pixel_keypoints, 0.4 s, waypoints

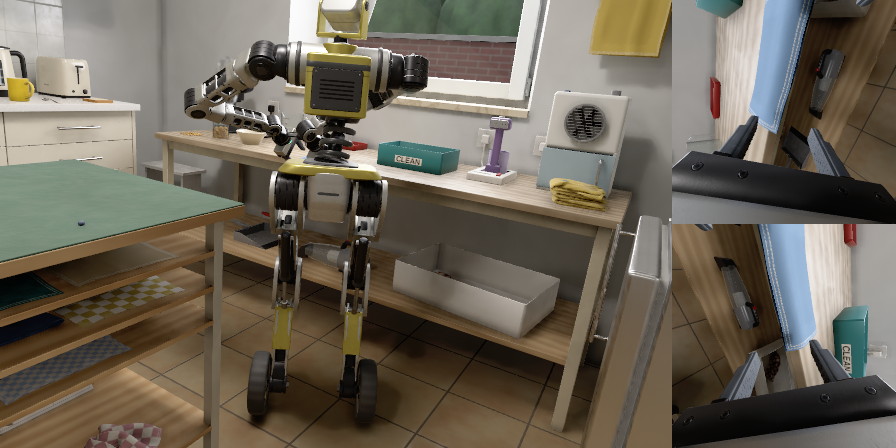R -24 -235 1926, 37 42 83, 39 -88 27, 69. L -151 -268 2003, 38 43 82, -39 88 -28, 70. Base. Camera 1121, 8 -96 -28

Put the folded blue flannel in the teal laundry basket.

R479390502489427506497395501 L445381501457417505465387501
